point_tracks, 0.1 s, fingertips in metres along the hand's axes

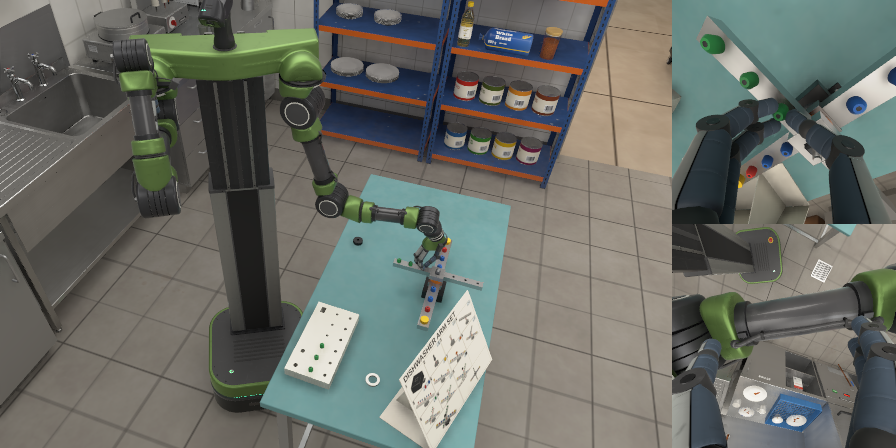R -491 -275 1448, -3 73 68, 16 67 -72, 126, tips 0 -75 146, 12 74 147, -12 74 147. L 332 151 2013, -22 76 62, 91 -6 40, 5, tips 0 10 146, 12 -14 146, -12 -10 147. Base. Camera 2451, 3 -74 -68
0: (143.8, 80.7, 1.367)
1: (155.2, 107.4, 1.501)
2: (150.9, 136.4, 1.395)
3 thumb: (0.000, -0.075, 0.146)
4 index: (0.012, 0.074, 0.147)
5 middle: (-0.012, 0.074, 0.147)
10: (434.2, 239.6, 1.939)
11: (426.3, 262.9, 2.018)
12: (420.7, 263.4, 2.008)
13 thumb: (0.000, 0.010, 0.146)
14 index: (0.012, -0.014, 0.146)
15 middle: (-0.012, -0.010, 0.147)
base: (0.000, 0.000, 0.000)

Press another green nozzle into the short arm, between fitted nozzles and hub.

0: (143.6, 80.7, 1.367)
1: (155.1, 107.4, 1.501)
2: (150.7, 136.4, 1.395)
10: (434.1, 239.6, 1.939)
11: (425.6, 262.9, 2.017)
12: (421.1, 263.3, 2.009)
13 thumb: (0.000, -0.005, 0.137)
14 index: (0.012, -0.001, 0.141)
15 middle: (-0.012, 0.003, 0.141)
